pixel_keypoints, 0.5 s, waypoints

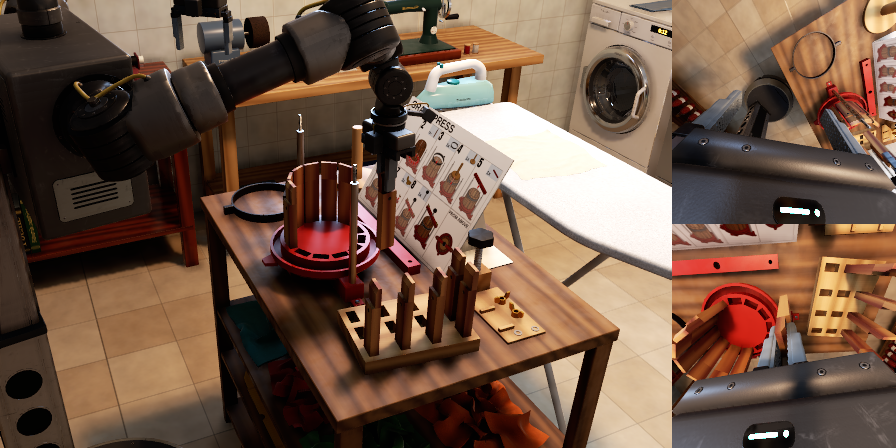R 100 -81 1413, 0 87 49, 56 41 -72, 10. L -302 -406 1628, -1 87 50, 96 15 -24, 110. Base. Camera 1681, 1 -87 -50

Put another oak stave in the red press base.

R530330551524411541534411557 L364155500 B500500500
